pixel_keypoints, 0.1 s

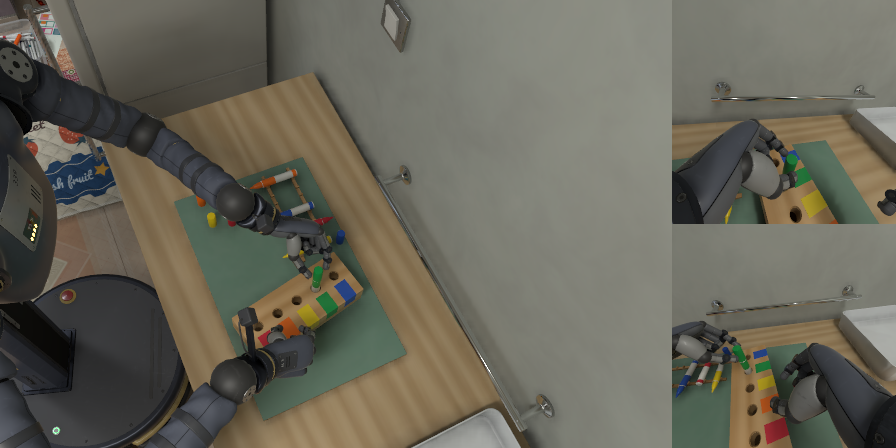R -86 204 1168, -14 -19 97, 99 4 15, 16, tips 15 25 125, 15 69 126, 7 44 74, -10 40 66, -21 40 59. L -40 91 1247, 28 88 39, -87 40 -28, 14, tips 15 -27 124, 15 -67 126, 7 -45 63, -10 -42 57, -22 -41 51. Base. Camera 1302, 9 -46 -88

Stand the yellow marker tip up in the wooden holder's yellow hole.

R477717489460673488476671488t500500500i500500500m499500499r500500500l500500500 L460473488467554494486543493t500502500i500498500m500501505r500501505l501502505 B500500500
